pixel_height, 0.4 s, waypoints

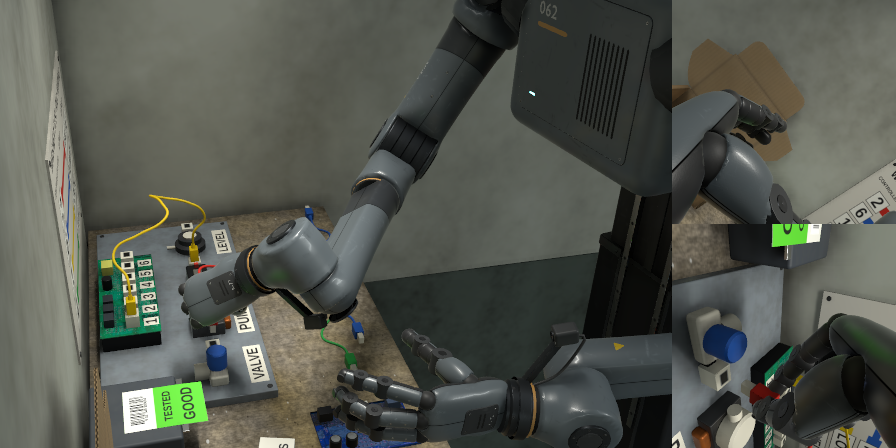R -165 682 974, -23 60 77, -88 20 -42, 1, tips 28 33 124, 24 57 125, 6 43 67, -13 40 59. L 60 570 718, -78 -8 62, 62 4 78, 96, tips 17 13 122, 29 -106 123, 6 -107 125, -18 -107 121. Base. Camera 788, 1 49 87, 100 -2 0

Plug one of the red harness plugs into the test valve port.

R208314094505497501499t501531487i498470484m500500500r500500500 L381361218500500500500 B500500500
